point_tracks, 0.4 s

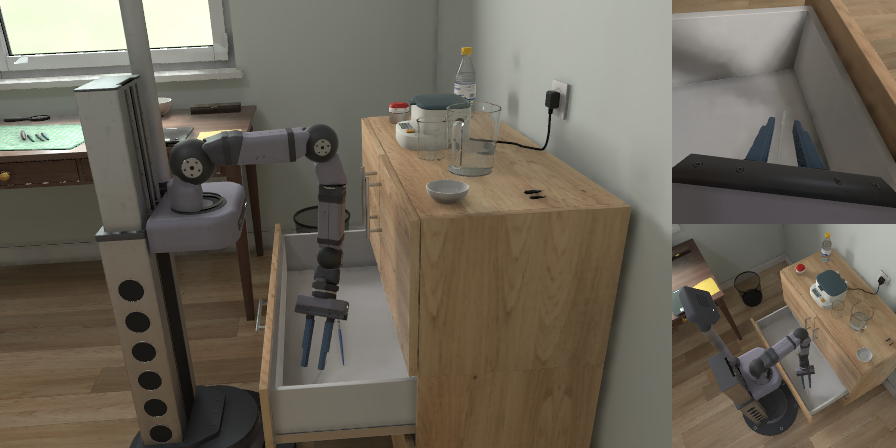R -58 351 1419, -16 97 -18, -95 -10 31, 34. Camera 938, -4 -92 -39
0: (319.8, 314.7, 1.440)
1: (322.1, 364.2, 1.411)
2: (302.2, 360.5, 1.427)

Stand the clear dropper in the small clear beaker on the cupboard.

0: (318.5, 324.2, 1.438)
1: (319.6, 373.8, 1.409)
2: (302.2, 370.5, 1.423)
